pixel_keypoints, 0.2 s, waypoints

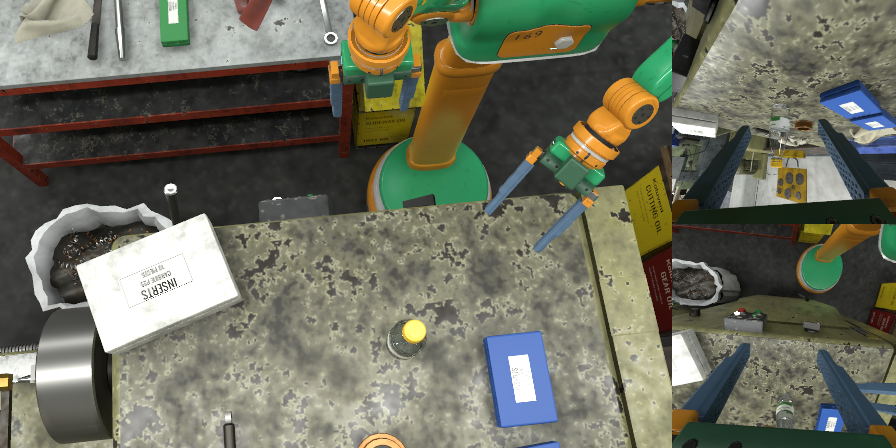R 47 -162 882, 0 28 96, 99 -10 3, 80. L 270 1 969, -53 71 46, 79 62 -4, 80. Camera 1063, 1 -28 -96

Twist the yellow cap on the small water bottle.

R539253500 L731427519696548503647479509
